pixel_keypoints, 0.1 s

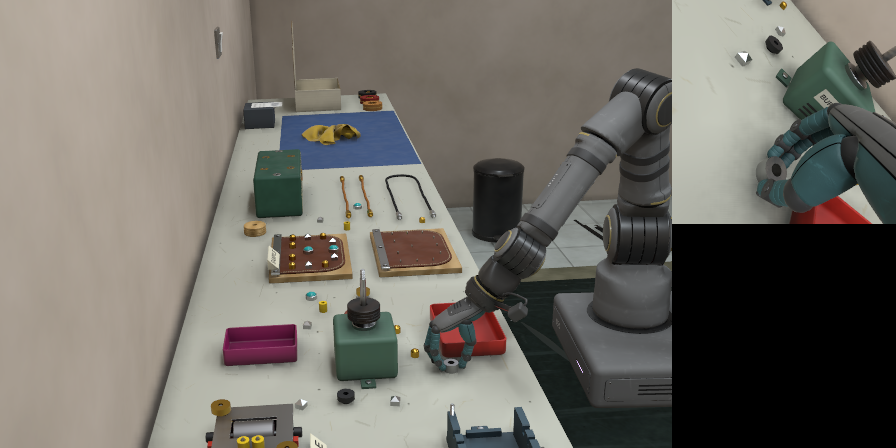R 187 227 1290, 4 94 35, -100 1 9, 19, tips 12 21 104, 20 52 105, 6 53 106. Base. Camera 691, -4 -93 -35

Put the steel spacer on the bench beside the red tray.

R613594496626693495600693496t500499500i500502500m500502500
